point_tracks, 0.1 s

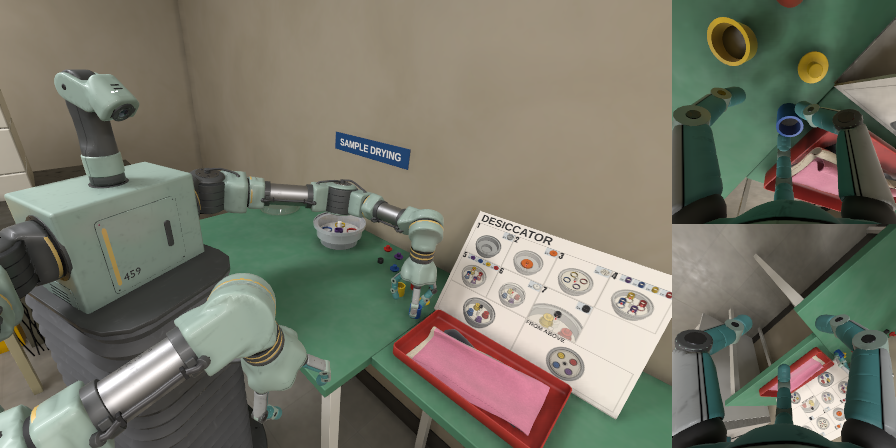R -74 265 550, 16 68 72, 45 -69 56, 80, tips 0 -48 147, 41 24 147, -42 24 147. L 213 221 900, -3 90 44, 96 -10 25, 60, tips 0 23 147, 49 -28 147, -30 -17 149. Base. Camera 616, 3 -90 -44
0: (269.4, 352.5, 0.464)
1: (274.3, 411.3, 0.522)
2: (305.9, 353.5, 0.578)
3: (0.000, -0.048, 0.147)
4: (0.041, 0.024, 0.147)
5: (-0.042, 0.024, 0.147)
10: (418.5, 266.9, 0.847)
11: (425.5, 301.3, 0.910)
12: (399.2, 305.9, 0.890)
13: (0.000, 0.023, 0.147)
14: (0.049, -0.028, 0.147)
15: (-0.030, -0.017, 0.149)
base: (0.000, 0.000, 0.000)

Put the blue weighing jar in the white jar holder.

0: (269.4, 352.5, 0.464)
1: (274.3, 411.3, 0.522)
2: (306.0, 353.4, 0.578)
3: (0.000, -0.049, 0.147)
4: (0.042, 0.024, 0.147)
10: (418.5, 266.9, 0.847)
11: (425.2, 301.3, 0.910)
12: (399.5, 305.8, 0.890)
13: (0.000, 0.023, 0.146)
15: (-0.027, -0.015, 0.150)
